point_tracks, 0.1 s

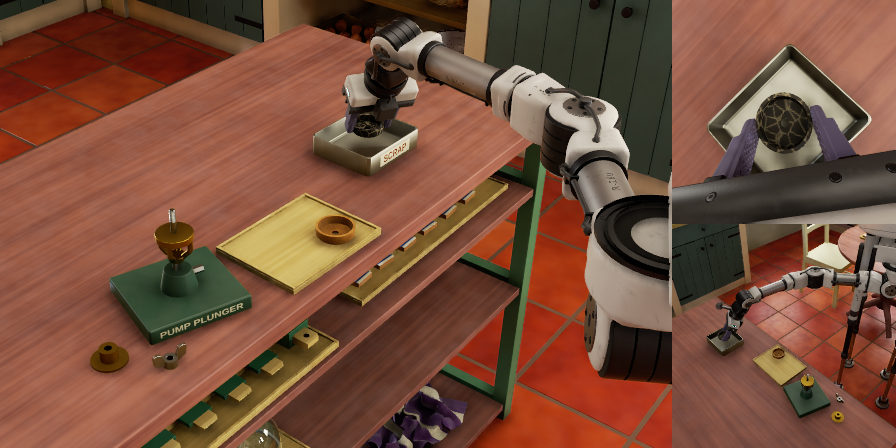R 55 -173 1687, -17 43 89, 95 -16 26, 55. Camera 851, 1 -83 -56
0: (382.1, 81.7, 1.581)
1: (346.2, 123.9, 1.677)
2: (388.1, 118.2, 1.697)

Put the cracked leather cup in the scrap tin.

0: (381.4, 94.7, 1.591)
1: (346.2, 135.8, 1.688)
2: (386.6, 130.2, 1.707)
